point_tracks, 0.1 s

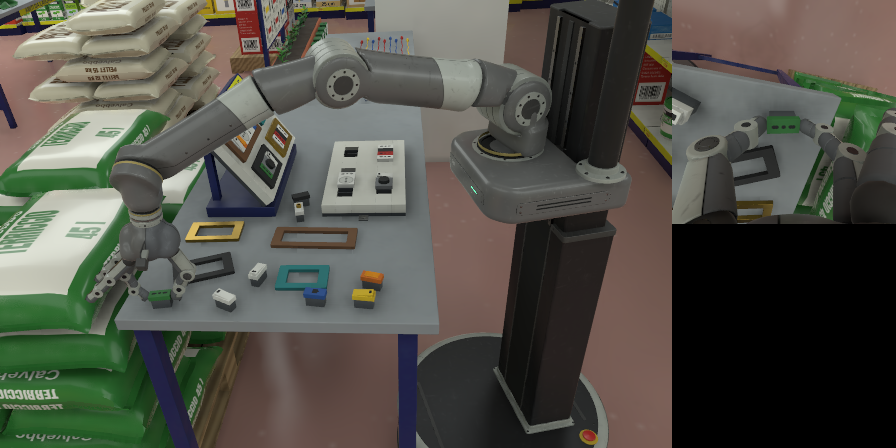R -366 139 1177, -4 84 54, -100 0 -7, 42, tips 0 -35 176, 30 125 157, 0 30 178, -30 125 157. Base. Camera 773, -7 -83 -55
0: (150.0, 242.6, 1.111)
1: (173.4, 290.0, 1.179)
2: (142.8, 290.3, 1.174)
3: (0.000, -0.035, 0.176)
4: (0.030, 0.125, 0.157)
5: (0.000, 0.030, 0.178)
6: (-0.030, 0.125, 0.157)
base: (0.000, 0.000, 0.000)

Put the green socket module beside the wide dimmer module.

0: (150.0, 242.5, 1.111)
1: (169.4, 290.0, 1.178)
2: (146.8, 290.2, 1.175)
3: (0.000, -0.027, 0.174)
4: (0.030, 0.121, 0.160)
5: (0.000, 0.017, 0.174)
6: (-0.030, 0.120, 0.161)
